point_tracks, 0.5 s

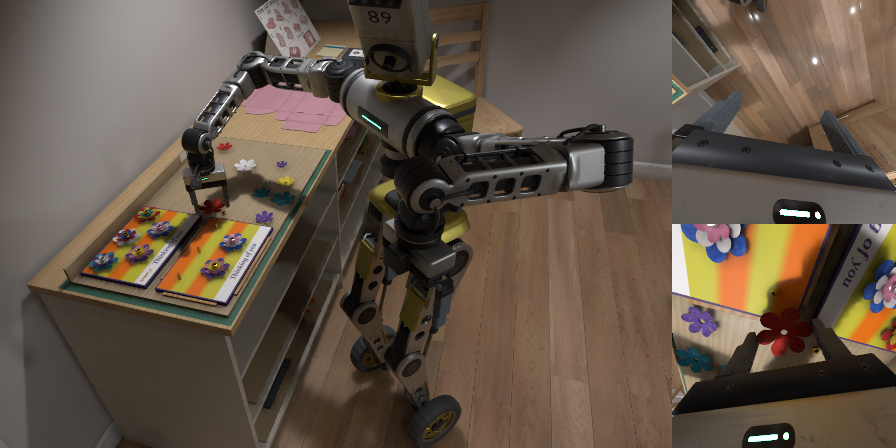R -355 -54 1474, 4 77 64, -97 17 -14, 75. L 122 110 805, 4 77 63, 52 52 -68, 110. Base. Camera 949, -4 -77 -63
0: (202.6, 168.9, 1.398)
1: (227.8, 201.3, 1.481)
2: (194.2, 206.7, 1.467)
10: (417.4, 235.3, 0.730)
11: (440.2, 320.6, 0.761)
12: (388.7, 269.2, 0.850)
base: (0.000, 0.000, 0.000)

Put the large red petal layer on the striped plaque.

0: (203.5, 170.3, 1.393)
1: (228.8, 202.7, 1.476)
2: (195.2, 208.4, 1.462)
10: (417.4, 235.2, 0.730)
11: (440.1, 320.5, 0.761)
12: (388.6, 269.2, 0.850)
